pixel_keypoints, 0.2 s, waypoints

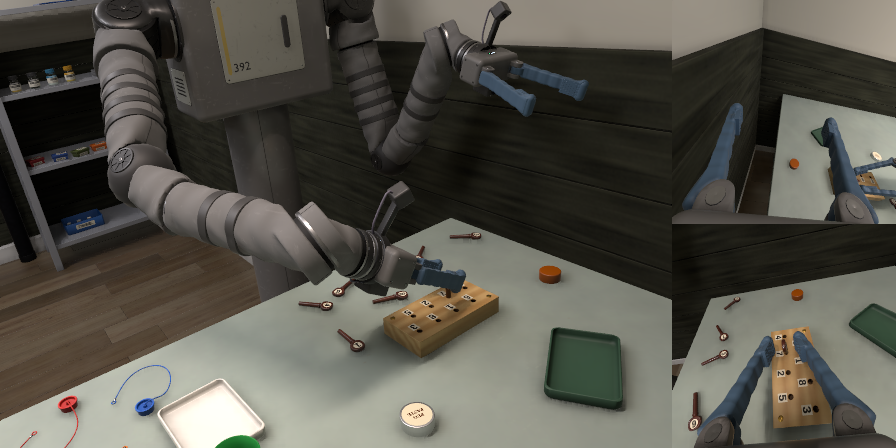R 159 76 813, 75 21 63, 57 28 -77, 31. L 351 -204 881, 58 52 -62, -81 29 -51, 124. Camera 1274, -12 -90 -41

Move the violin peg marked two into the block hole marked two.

R553555506597567505621585505 L659270500
